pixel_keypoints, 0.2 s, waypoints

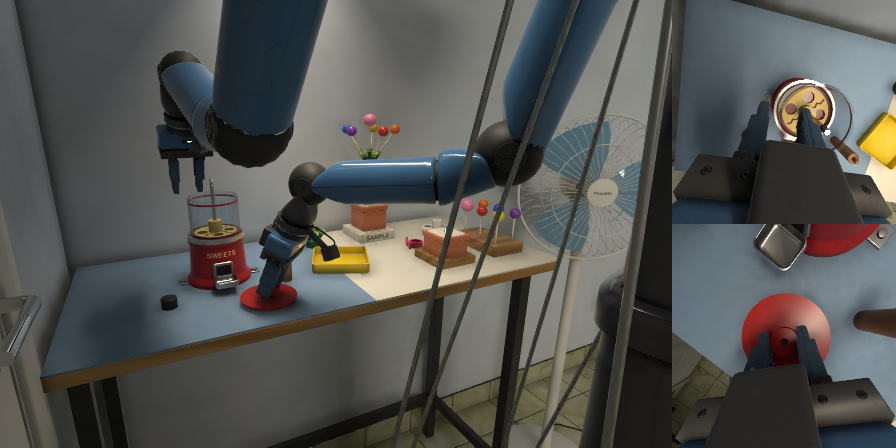R -129 120 809, -38 85 37, 29 -27 92, 31. L -302 -80 851, -16 81 57, 89 -13 43, 34. Camera 373, -1 -96 -28

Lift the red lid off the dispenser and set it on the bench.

R454512500428597505437584494 L348358499364438499336442499
